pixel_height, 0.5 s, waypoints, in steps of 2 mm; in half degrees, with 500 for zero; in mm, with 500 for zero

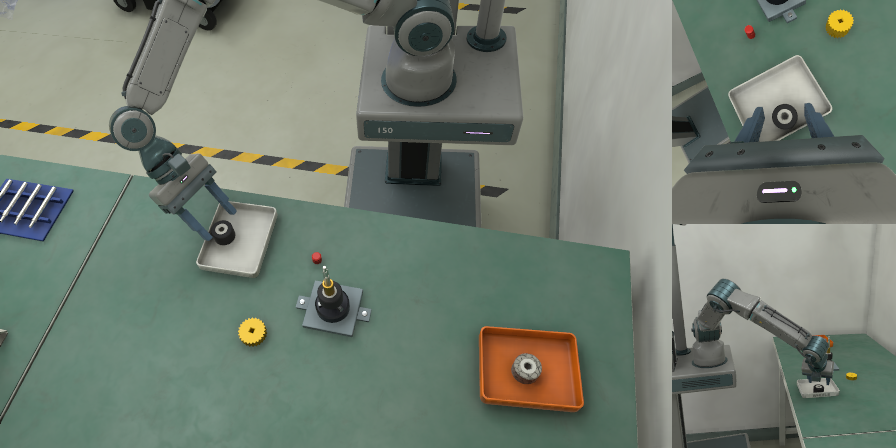R -294 843 560, 48 80 -35, -59 0 -81, 58. Camera 1702, -7 84 54, 100 8 0

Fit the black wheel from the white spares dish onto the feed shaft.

R221229413500487500500
